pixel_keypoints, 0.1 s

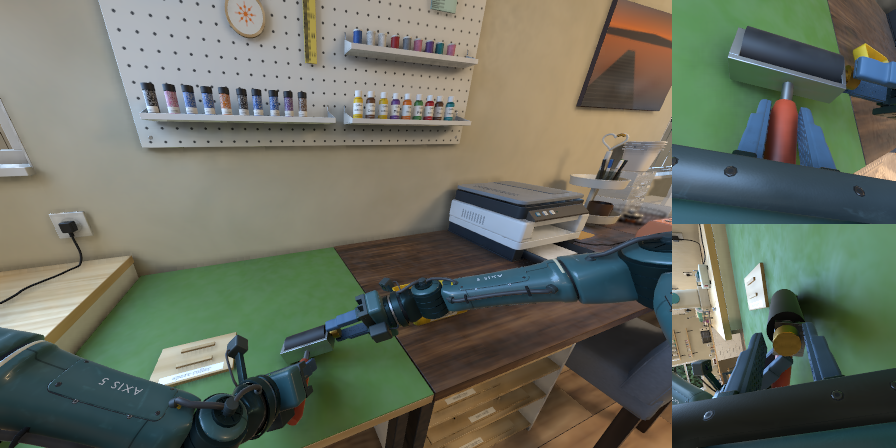R 1 232 488, -89 41 22, 46 70 54, 38. L -65 287 444, 36 22 91, 86 -44 -24, 27. Base. Camera 1233, 0 -93 -36

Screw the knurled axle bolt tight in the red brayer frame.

R551630500493650494505663503 L427758498470711505462716492 B500500500
